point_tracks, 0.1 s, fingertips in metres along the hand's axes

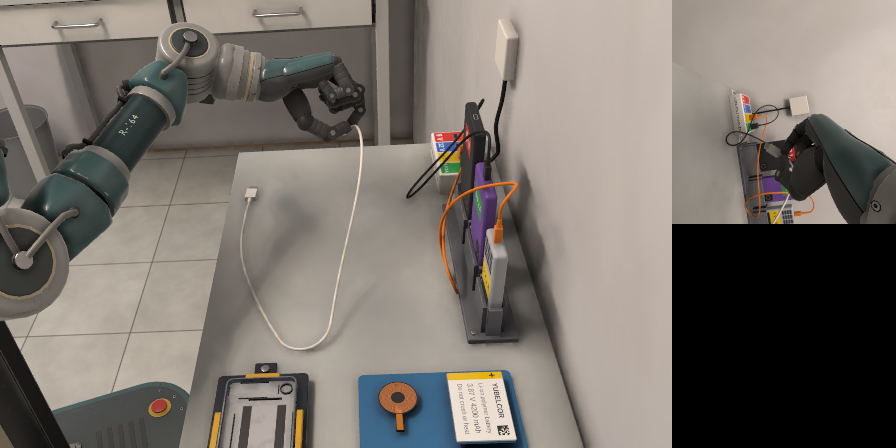R 26 -118 877, 69 72 13, 68 -69 23, 0, tips 17 38 106, 19 52 108, 7 45 62, -10 43 56, -22 42 51. Base. Camera 597, -6 -78 -63
0: (289.3, 57.4, 0.861)
1: (350.2, 134.1, 0.875)
2: (360.9, 123.5, 0.880)
3 thumb: (0.017, 0.038, 0.106)
4 index: (0.019, 0.052, 0.108)
5 middle: (0.007, 0.045, 0.062)
6 ring: (-0.010, 0.043, 0.056)
7 little: (-0.022, 0.042, 0.051)
base: (0.000, 0.000, 0.000)

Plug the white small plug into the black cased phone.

0: (298.7, 56.4, 0.849)
1: (373.5, 121.4, 0.852)
2: (382.1, 109.5, 0.859)
3 thumb: (0.020, 0.054, 0.096)
4 index: (0.023, 0.037, 0.097)
6 ring: (-0.010, 0.043, 0.055)
